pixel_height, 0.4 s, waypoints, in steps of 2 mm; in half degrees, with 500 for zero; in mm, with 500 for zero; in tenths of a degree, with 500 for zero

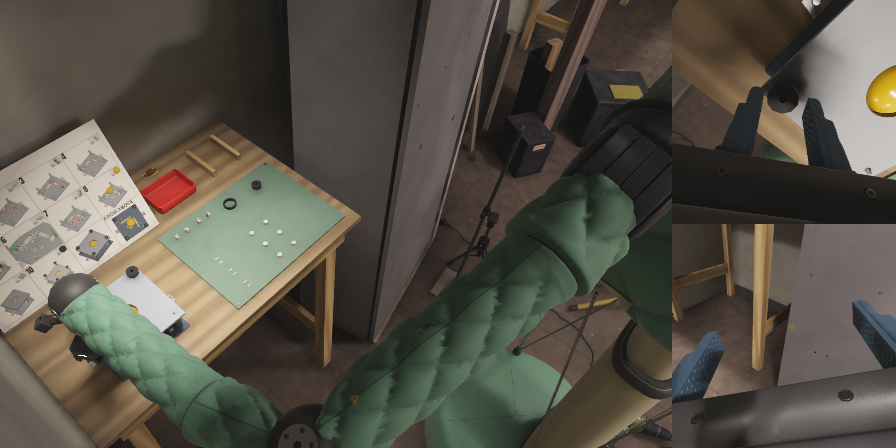R 548 1290 892, -97 14 17, 11 -34 93, 110. L -418 1029 488, 0 100 0, 15 0 99, 34. Base. Camera 1983, 2 78 63, 100 -3 0

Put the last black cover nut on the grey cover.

R515266346 L148288496500449500504 B500500500
